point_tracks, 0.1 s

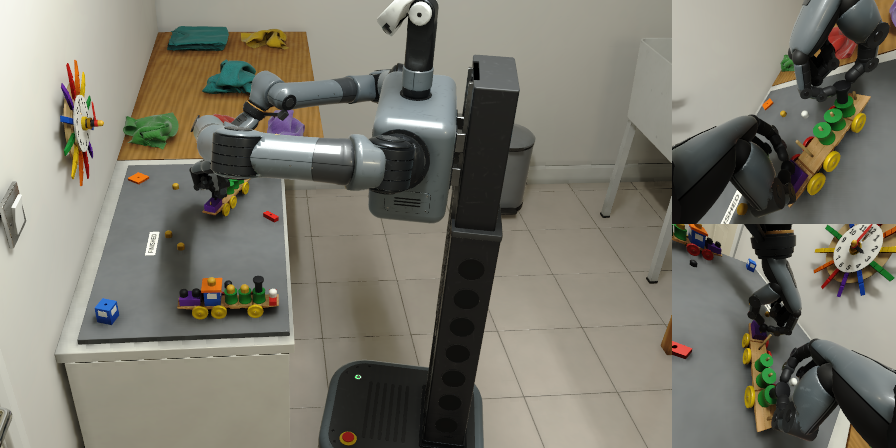R -263 -163 1991, -3 83 56, -85 28 -45, 8, tips 17 28 108, 25 61 109, 6 45 64, -14 43 56. L -316 -76 1892, -2 83 56, 78 36 -51, 5, tips 17 -30 108, 25 -57 108, 6 -45 63, -14 -42 56. Base. Camera 1073, 3 -83 -55
0: (235.6, 122.5, 1.924)
1: (242.4, 161.4, 1.997)
2: (232.9, 163.9, 1.984)
3: (0.017, 0.028, 0.108)
4: (0.025, 0.061, 0.109)
5: (0.006, 0.045, 0.064)
6: (-0.014, 0.043, 0.056)
10: (208.3, 152.3, 1.825)
11: (215.3, 195.2, 1.886)
12: (208.6, 192.0, 1.898)
13: (0.017, -0.030, 0.108)
14: (0.025, -0.057, 0.108)
15: (0.006, -0.045, 0.063)
16: (-0.014, -0.042, 0.056)
base: (0.000, 0.000, 0.000)

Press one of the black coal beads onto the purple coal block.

0: (235.7, 122.6, 1.924)
1: (240.9, 161.9, 1.996)
2: (234.2, 163.7, 1.987)
3: (0.018, 0.034, 0.106)
4: (0.024, 0.053, 0.105)
6: (-0.013, 0.043, 0.056)
10: (208.4, 154.1, 1.828)
11: (214.8, 196.6, 1.890)
12: (209.3, 194.0, 1.900)
13: (0.018, -0.036, 0.105)
14: (0.025, -0.051, 0.105)
15: (0.006, -0.045, 0.064)
16: (-0.013, -0.043, 0.056)
